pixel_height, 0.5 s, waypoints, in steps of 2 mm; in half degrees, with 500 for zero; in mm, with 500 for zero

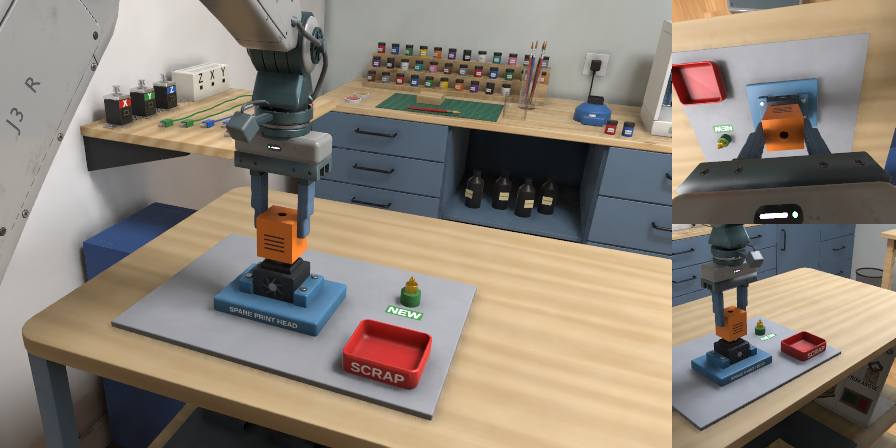R -57 308 688, -1 100 0, -93 -1 36, 49. Camera 1239, 2 41 91, 100 -4 0

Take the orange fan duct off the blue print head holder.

R281184492500500500494
